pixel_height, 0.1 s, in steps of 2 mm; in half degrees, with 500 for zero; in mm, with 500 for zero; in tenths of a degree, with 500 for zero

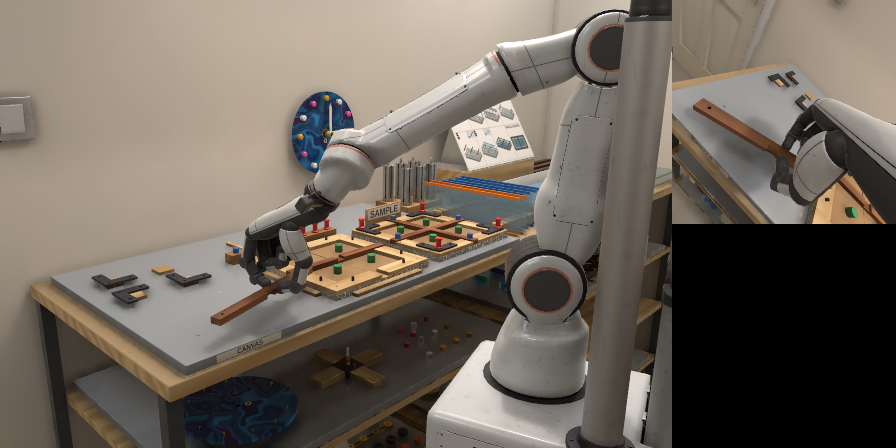R -115 417 1067, -4 100 2, -86 -5 51, 4, tips 25 48 154, 26 84 156, 9 62 91, -14 58 81, -31 59 73. Base. Camera 1312, 0 26 96, 100 1 0

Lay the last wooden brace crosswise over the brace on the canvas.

R278285449501489502496t501509496i502490495m500502499r500502499l501500500 B500500500
